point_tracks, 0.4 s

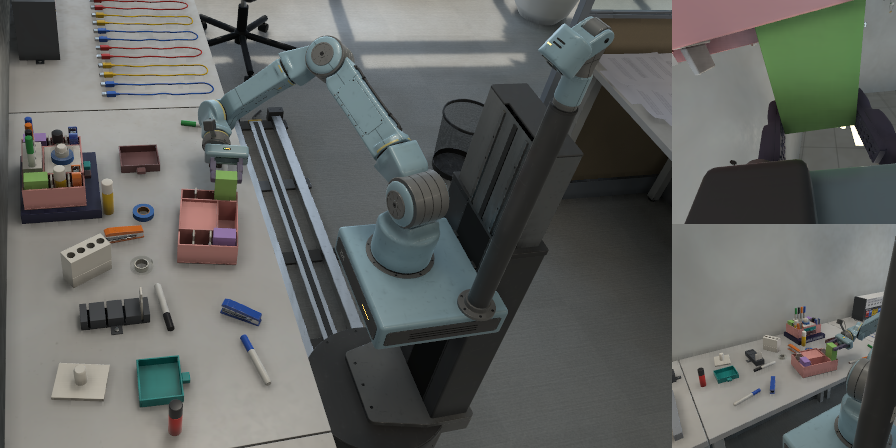R -287 -113 1816, 7 83 -56, 98 4 19, 50. Base. Camera 1313, 16 -72 -67
0: (215.6, 137.3, 1.883)
1: (199.8, 174.9, 1.810)
2: (229.5, 176.4, 1.823)
base: (0.000, 0.000, 0.000)

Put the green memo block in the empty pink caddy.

0: (214.6, 150.9, 1.912)
1: (201.1, 188.5, 1.839)
2: (226.3, 189.7, 1.850)
